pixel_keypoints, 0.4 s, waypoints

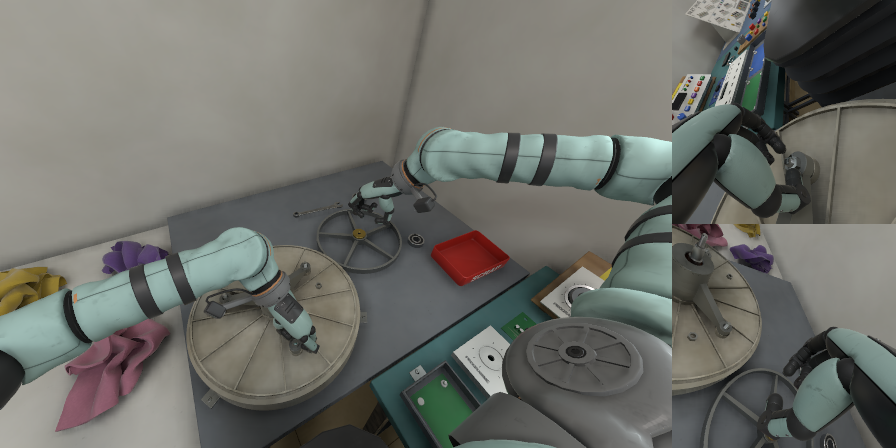R 71 -7 556, -5 73 68, -90 -32 29, 13, tips 14 22 91, 14 57 91, 5 37 62. L -71 218 479, -4 73 68, -86 -37 34, 11, tips 15 -22 91, 14 -56 92, 5 -37 62. Base. Head -30 38. Camera 560, 4 -73 -68

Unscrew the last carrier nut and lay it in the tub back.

R541421498540497497523489500t500500500i500500500m500500500 L456627507455671503466682508i502508500m500500500 B500500500 E499500
